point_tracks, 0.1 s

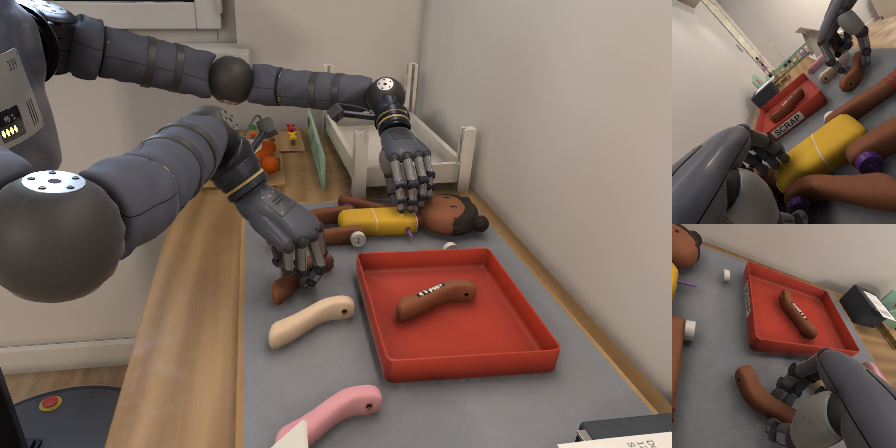R -53 68 752, 2 84 54, 90 22 -38, 18, tips 15 28 124, 24 61 126, 6 61 126, -10 40 66, -21 40 59. L 109 -36 936, 7 99 10, -15 -9 98, 55, tips 15 -12 124, 21 -82 126, 4 -82 126, -13 -83 121, -27 -85 109. Base. Camera 1217, 2 -89 -46
0: (291.3, 197.0, 0.688)
1: (285.2, 268.2, 0.760)
2: (309.3, 275.2, 0.745)
3: (0.015, 0.028, 0.124)
4: (0.024, 0.061, 0.126)
5: (0.006, 0.061, 0.126)
6: (-0.010, 0.040, 0.066)
7: (-0.021, 0.040, 0.059)
10: (393.8, 132.4, 0.923)
11: (392.2, 201.2, 0.973)
12: (403.7, 203.6, 0.899)
13: (0.015, -0.012, 0.124)
14: (0.021, -0.082, 0.126)
15: (0.004, -0.082, 0.126)
16: (-0.013, -0.083, 0.121)
17: (-0.027, -0.085, 0.109)
base: (0.000, 0.000, 0.000)

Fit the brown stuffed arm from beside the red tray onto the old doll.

0: (292.4, 196.6, 0.686)
1: (291.2, 269.4, 0.756)
2: (305.0, 273.4, 0.747)
3: (0.015, 0.027, 0.124)
4: (0.024, 0.055, 0.126)
5: (0.006, 0.060, 0.126)
10: (394.1, 135.9, 0.925)
11: (392.1, 204.1, 0.975)
12: (403.3, 207.4, 0.903)
14: (0.021, -0.081, 0.126)
15: (0.004, -0.081, 0.126)
16: (-0.013, -0.082, 0.121)
17: (-0.028, -0.085, 0.110)
